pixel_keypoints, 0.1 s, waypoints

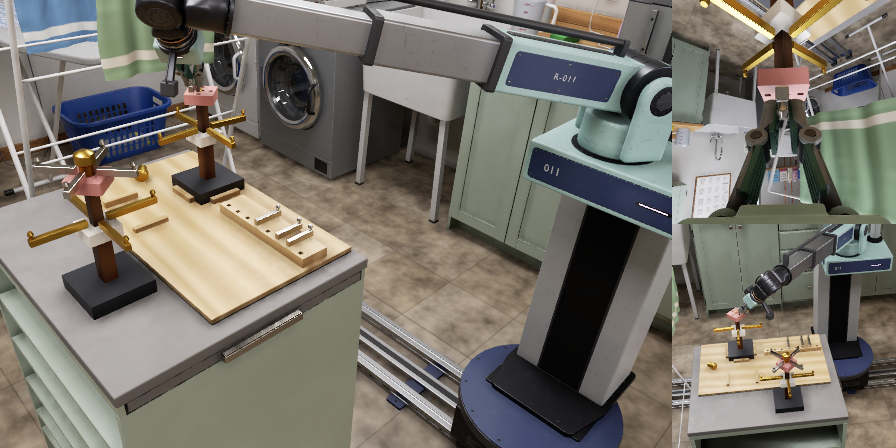R -264 -271 1097, -2 29 96, -100 -5 -1, 9. Base. Camera 635, 4 -85 -53

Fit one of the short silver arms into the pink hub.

R343225501364283500352281501 B500500500
